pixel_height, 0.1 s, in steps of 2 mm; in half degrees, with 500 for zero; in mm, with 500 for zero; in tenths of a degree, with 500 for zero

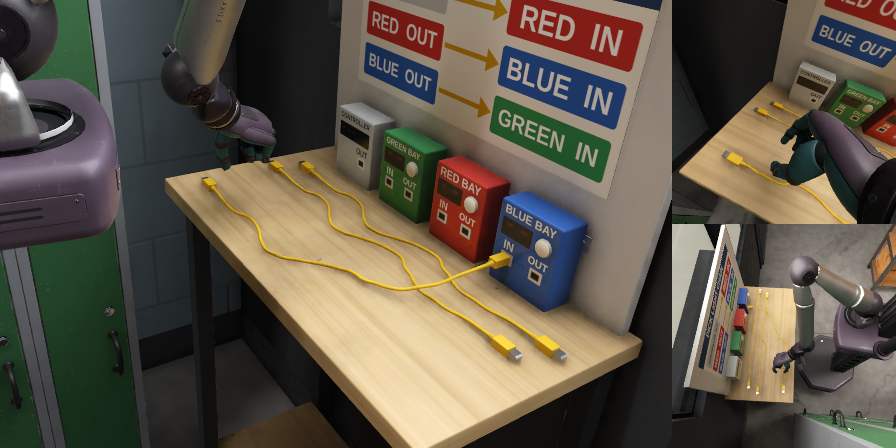R -137 450 1026, -19 92 33, 81 -5 59, 18, tips 15 24 125, 15 70 126, 6 44 74, -10 40 66, -21 39 60. Base. Camera 1413, 3 48 88, 100 -5 0

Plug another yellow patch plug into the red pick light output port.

R214158475501509508499t500500500i500500500m500500500r500500499l500500500
